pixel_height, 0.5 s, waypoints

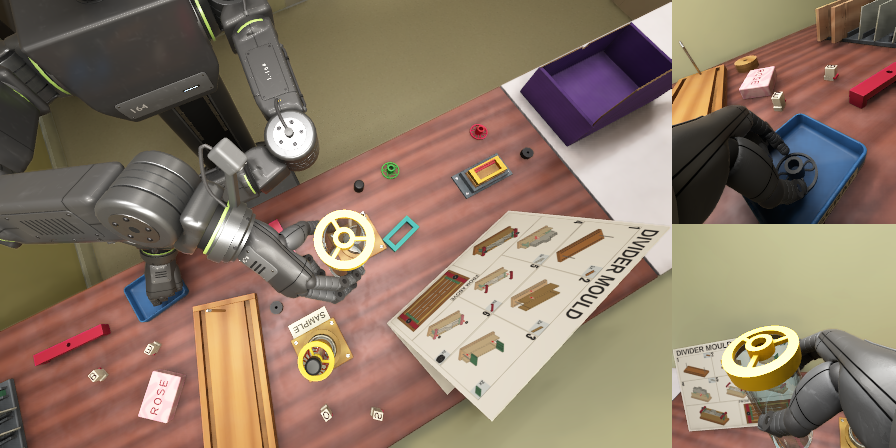R 2 353 69, 74 59 32, 39 0 -92, 47, tips 11 9 104, 20 69 105, 5 69 105, -8 36 47, -18 35 43. L -406 675 46, -43 89 -11, -24 1 97, 19, tips 13 -17 104, 13 -61 105, 6 -37 59, -8 -34 52, -18 -34 46. Base. Camera 696, -2 96 28, 100 2 0

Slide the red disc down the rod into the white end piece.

R341250343500500500485t504531492i498484497m500485497r500499500l500500500 L153288038500500500501t500500500i500499500m499500504r500500503l501502504 B500500500
